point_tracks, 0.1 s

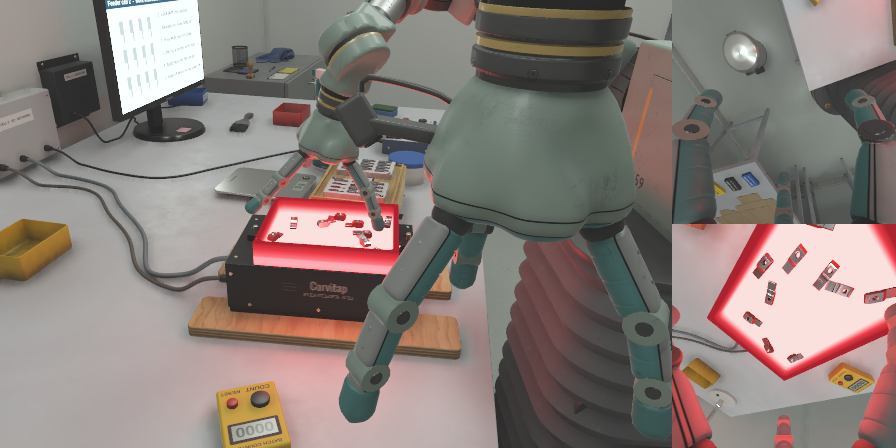R -39 -31 802, -26 82 51, 14 55 -82, 142, tips 0 -109 127, 94 54 130, -92 53 133. L 85 69 294, -2 89 45, 5 -45 89, 142, tips 0 82 147, 71 -41 147, -71 -41 147. Base. Camera 517, 2 -89 -45
0: (329.8, 131.1, 0.741)
1: (304.6, 177.2, 0.869)
2: (315.8, 232.8, 0.735)
3: (0.000, -0.109, 0.127)
4: (0.094, 0.054, 0.130)
5: (-0.092, 0.053, 0.133)
10: (526.3, 140.0, 0.240)
11: (462.6, 270.8, 0.366)
12: (526.4, 473.5, 0.221)
13: (0.000, 0.082, 0.147)
14: (0.071, -0.041, 0.147)
15: (-0.071, -0.041, 0.147)
base: (0.000, 0.000, 0.000)

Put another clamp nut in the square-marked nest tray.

0: (330.7, 137.7, 0.745)
1: (305.1, 182.1, 0.873)
2: (316.0, 238.8, 0.740)
4: (0.095, 0.055, 0.129)
5: (-0.096, 0.055, 0.128)
10: (527.8, 140.2, 0.240)
11: (463.4, 271.2, 0.366)
12: (528.0, 474.1, 0.221)
